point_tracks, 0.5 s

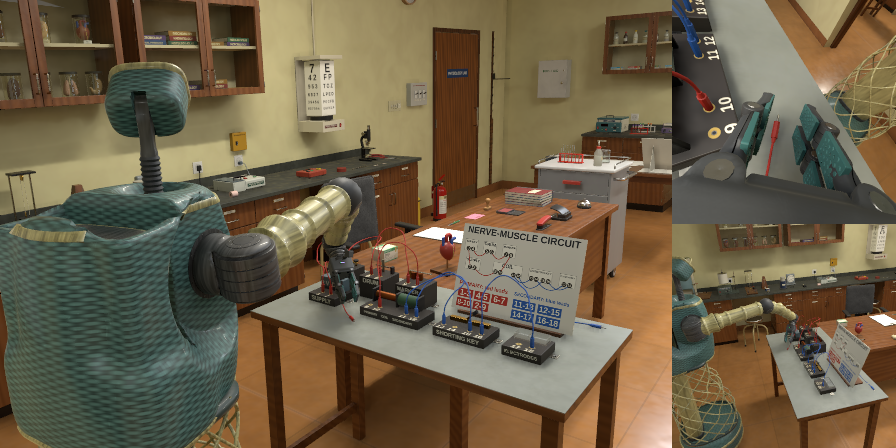R 45 245 2044, 23 78 -58, -96 10 -26, 36. Base. Camera 817, -4 -97 -24
0: (339.8, 265.5, 2.114)
1: (355.8, 293.0, 2.051)
2: (340.3, 295.1, 2.037)
base: (0.000, 0.000, 0.000)

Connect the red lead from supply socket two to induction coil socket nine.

0: (340.3, 275.4, 2.117)
1: (357.4, 302.1, 2.052)
2: (342.1, 304.4, 2.036)
